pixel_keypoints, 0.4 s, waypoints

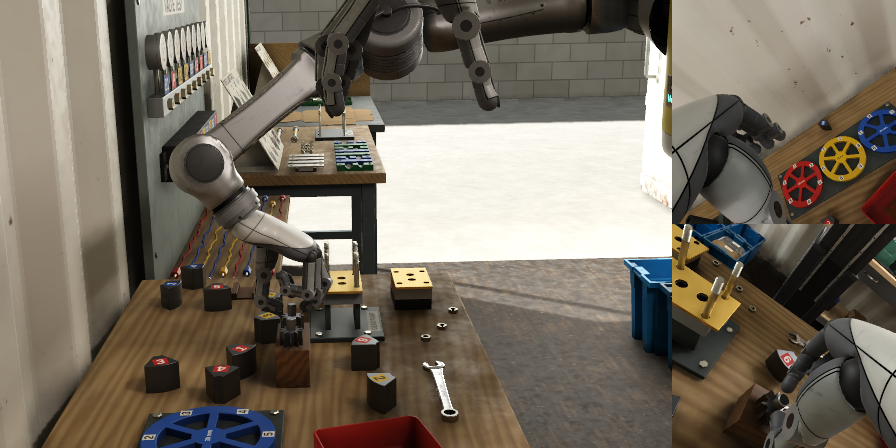R -60 117 1220, 2 97 25, 100 -1 -5, 10, tips 17 32 122, 18 69 123, 7 47 80, -11 43 71. L 61 -104 727, 2 97 25, 100 -2 1, 104, tips 9 10 133, 25 -112 135, 6 -113 135, -11 -113 131. Base. Camera 1349, -2 -97 -25

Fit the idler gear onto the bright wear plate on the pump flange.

R452499499446627499464626499t501504500i500497501m500500500r500500499 L575107500 B500500500
